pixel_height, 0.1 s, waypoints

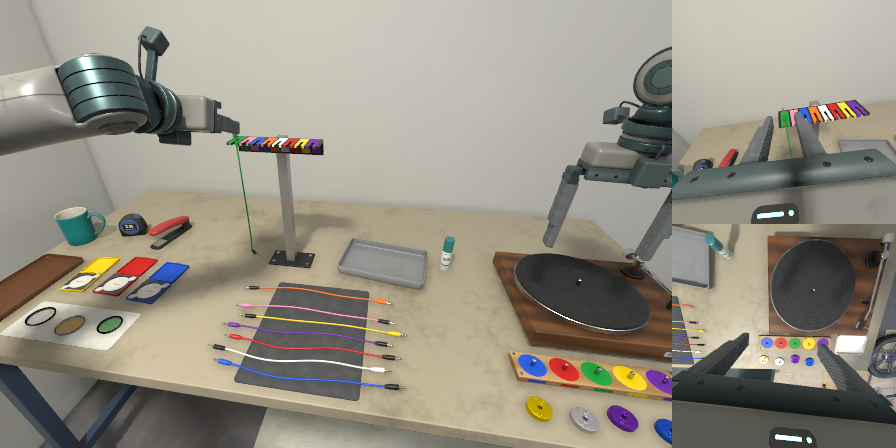R 441 294 436, 0 100 0, 96 0 -28, 128. L -223 139 621, 16 34 93, 99 0 -17, 40. Camera 530, 0 50 87, 100 0 0

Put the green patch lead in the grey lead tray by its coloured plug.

R595244237 L223127388500500500496
